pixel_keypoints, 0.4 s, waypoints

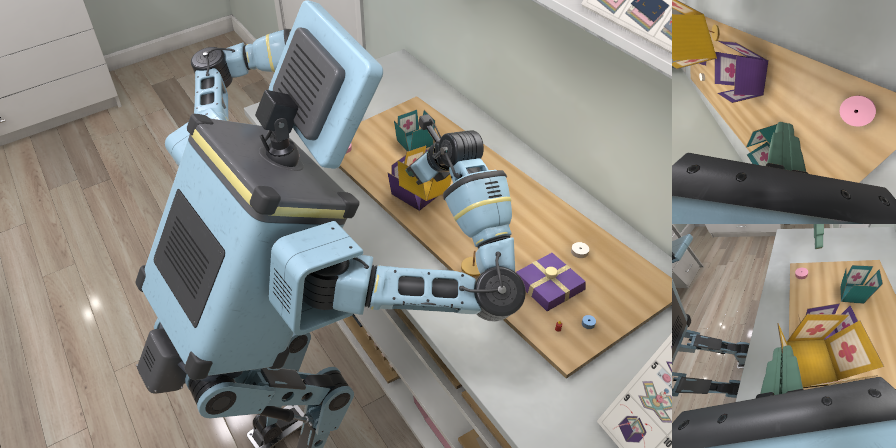R 180 -126 1603, -38 14 92, 71 -60 38, 1. L 65 -312 1907, 50 85 18, -46 9 89, 0. Base. Camera 1267, -8 -71 -70

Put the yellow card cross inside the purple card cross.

R595363544568385541572380540 L501275500521333500524330500 B500500500
